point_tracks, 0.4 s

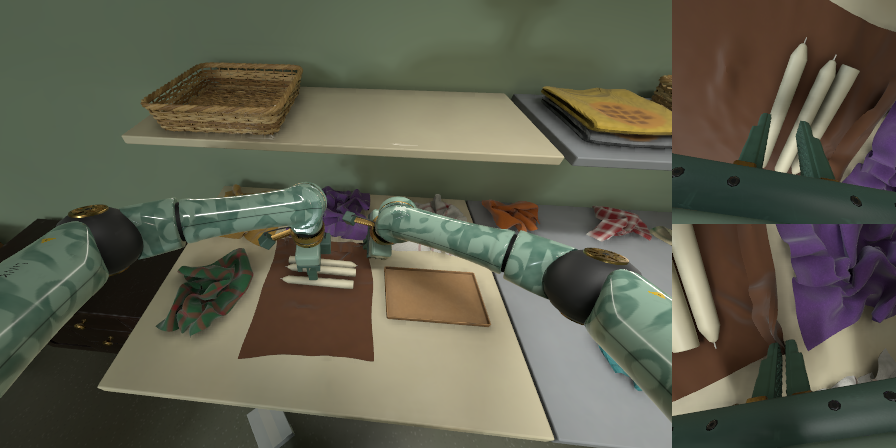R 87 55 719, -17 30 94, 7 -95 32, 6. L -54 107 630, 2 68 73, -1 -73 68, 29. Base. Head 6 46. Camera 1406, 0 -70 -72
0: (381.6, 231.1, 0.606)
1: (366.6, 247.7, 0.714)
2: (366.9, 238.4, 0.723)
10: (307.5, 235.4, 0.542)
11: (313.0, 259.3, 0.647)
12: (312.0, 276.7, 0.613)
base: (0.000, 0.000, 0.000)
head: (0.098, 0.800)

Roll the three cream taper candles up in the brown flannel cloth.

0: (381.6, 231.1, 0.606)
1: (366.6, 247.8, 0.714)
2: (367.0, 238.3, 0.723)
10: (298.6, 231.2, 0.544)
11: (304.8, 253.6, 0.652)
12: (308.5, 271.2, 0.619)
